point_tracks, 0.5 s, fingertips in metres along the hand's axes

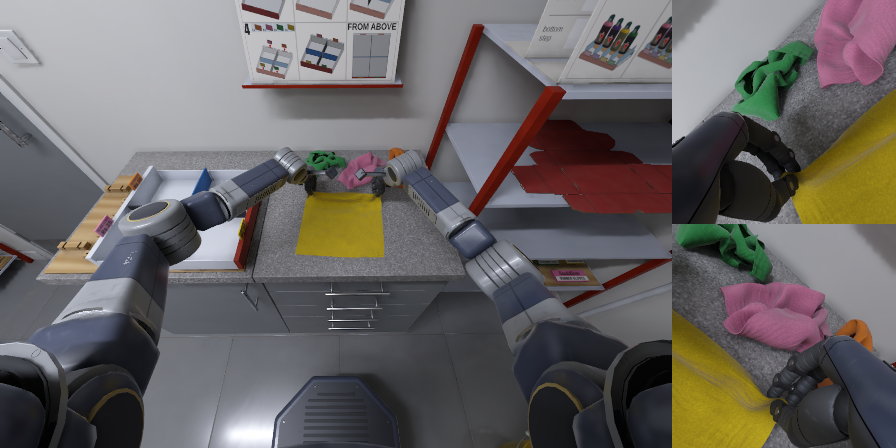R 142 -101 830, 0 60 80, -8 -80 60, 0, tips 17 45 121, 25 56 124, 4 53 123, -10 42 56, -22 42 51. L -88 -107 835, 0 60 80, -11 79 -60, 0, tips 18 -46 121, 25 -57 125, 8 -52 123, -10 -43 56, -22 -42 51. Base. Head 0 52. Camera 635, 0 -61 -79
0: (382.8, 164.8, 0.734)
1: (377.7, 195.0, 0.824)
2: (376.7, 190.7, 0.836)
3 thumb: (0.017, 0.045, 0.121)
4 index: (0.025, 0.056, 0.124)
5 middle: (0.004, 0.053, 0.123)
6 ring: (-0.010, 0.042, 0.056)
7 little: (-0.022, 0.042, 0.051)
10: (305.7, 163.2, 0.739)
11: (308.5, 193.5, 0.829)
12: (309.5, 189.3, 0.841)
13 thumb: (0.018, -0.046, 0.121)
14 index: (0.025, -0.057, 0.125)
15 middle: (0.008, -0.052, 0.123)
16 ring: (-0.010, -0.043, 0.056)
17 little: (-0.022, -0.042, 0.051)
base: (0.000, 0.000, 0.000)
head: (0.000, 0.908)

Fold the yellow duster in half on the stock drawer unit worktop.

0: (386.1, 163.2, 0.664)
1: (380.0, 195.1, 0.759)
2: (378.8, 190.2, 0.770)
3 thumb: (0.020, 0.072, 0.106)
4 index: (0.021, 0.040, 0.118)
5 middle: (0.005, 0.040, 0.116)
6 ring: (-0.011, 0.043, 0.056)
7 little: (-0.021, 0.042, 0.051)
10: (300.7, 161.8, 0.670)
11: (304.7, 193.6, 0.764)
12: (305.9, 188.8, 0.775)
13 thumb: (0.020, -0.073, 0.105)
14 index: (0.020, -0.039, 0.117)
15 middle: (0.005, -0.039, 0.116)
16 ring: (-0.011, -0.043, 0.056)
